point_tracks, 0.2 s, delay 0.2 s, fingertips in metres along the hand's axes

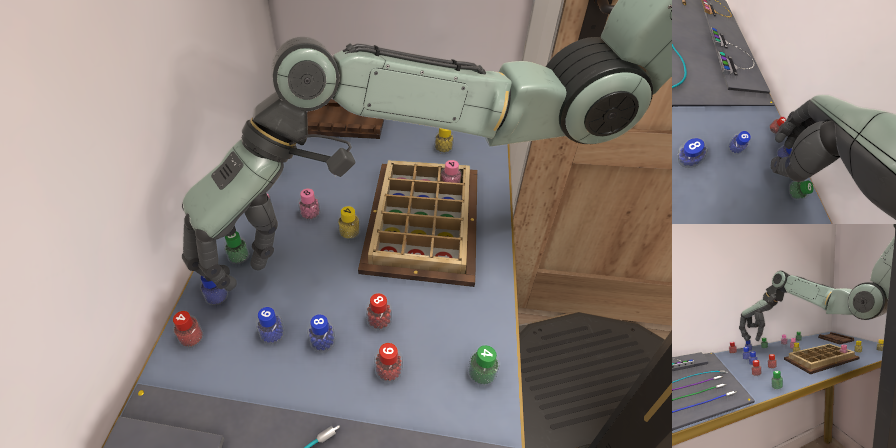R -125 55 661, 3 72 69, -86 36 -35, 26, tips 19 33 149, 31 78 150, 8 79 150, -13 49 79. Base. Camera 574, -8 -70 -71
0: (223.5, 195.6, 0.579)
1: (256.0, 258.4, 0.669)
2: (223.3, 272.2, 0.653)
3 thumb: (0.019, 0.033, 0.149)
4 index: (0.031, 0.078, 0.150)
5 middle: (0.008, 0.079, 0.150)
6 ring: (-0.013, 0.049, 0.079)
base: (0.000, 0.000, 0.000)

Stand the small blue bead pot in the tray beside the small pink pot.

0: (221.1, 195.0, 0.580)
1: (253.1, 258.3, 0.671)
2: (219.7, 270.9, 0.655)
3 thumb: (0.020, 0.033, 0.149)
